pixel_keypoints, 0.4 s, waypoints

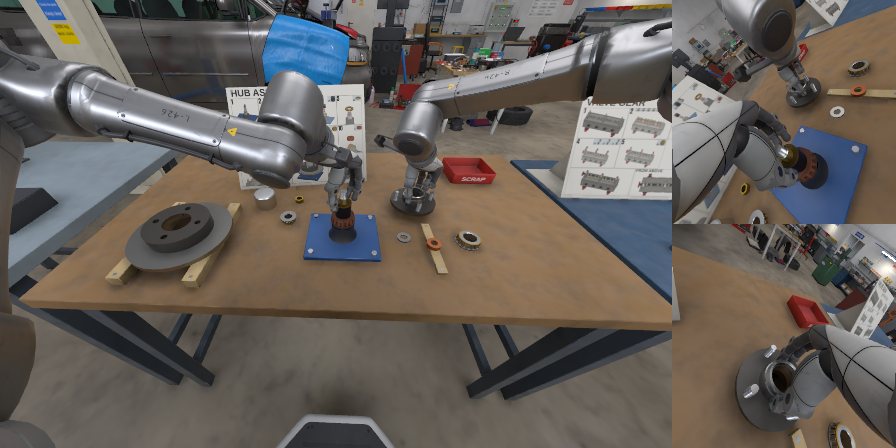R 223 -84 636, 0 75 67, 73 -46 51, 52, tips 13 14 134, 28 82 136, 9 83 135, -11 47 60. L 17 -54 502, 0 74 67, -60 54 -59, 45, tips 14 -20 134, 26 -81 135, 6 -81 135, -11 -43 71. Base. Camera 414, 0 -74 -67

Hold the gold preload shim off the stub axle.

R588395499569463496585446503t500499500i500501500m501500500r500500500 L508386498500471507513455491t501492500i500507500m500507500r500500499 B500500500
